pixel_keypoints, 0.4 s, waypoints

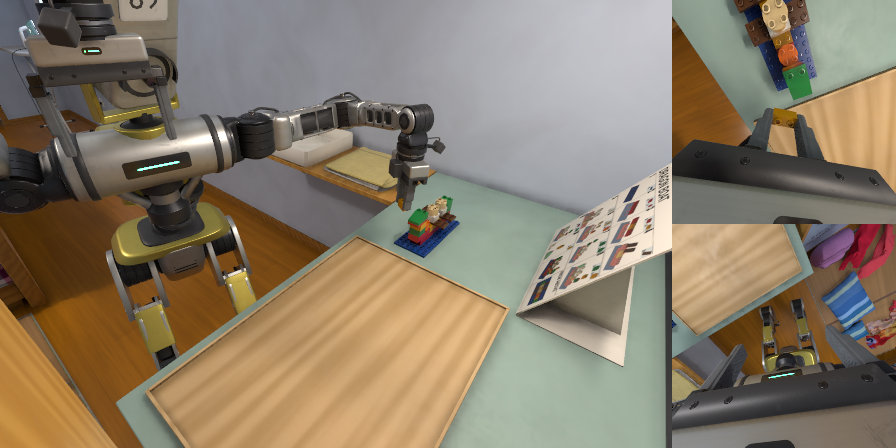R -289 -117 446, -1 83 56, -83 30 -47, 110. L 173 -57 841, -2 83 56, 24 54 -80, 30. Base. Camera 563, 1 -83 -56

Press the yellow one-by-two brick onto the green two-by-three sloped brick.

R251218500 L594380489589450508582446474 B500500500
